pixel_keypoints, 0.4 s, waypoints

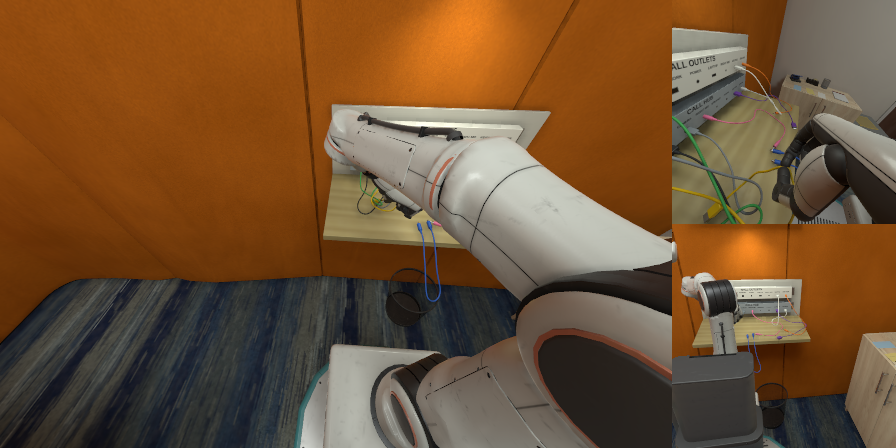R 187 -59 640, 10 41 91, 98 13 -17, 0, tips 25 57 154, 26 77 156, 9 64 89, -14 61 80, -32 59 72. Base. Camera 1418, 0 -67 -74

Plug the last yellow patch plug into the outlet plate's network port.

R571464511560495508567496509t500503499i501496499m500500500r499501499l500500500 B500500500
